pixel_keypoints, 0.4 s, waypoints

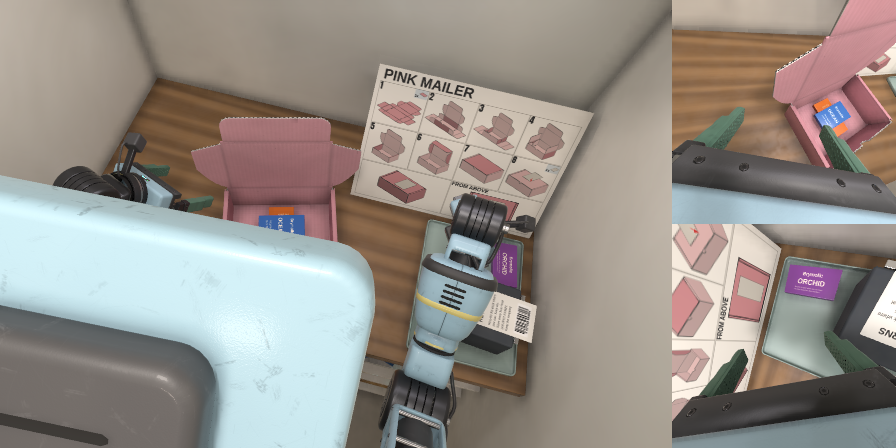R 261 23 897, 21 14 97, 25 95 -19, 107. L -289 -72 863, 39 -15 91, 81 53 -26, 105. Base. Camera 915, 6 -44 -90

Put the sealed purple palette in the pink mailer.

R695491519685489519689576485 L299450500 B500500500
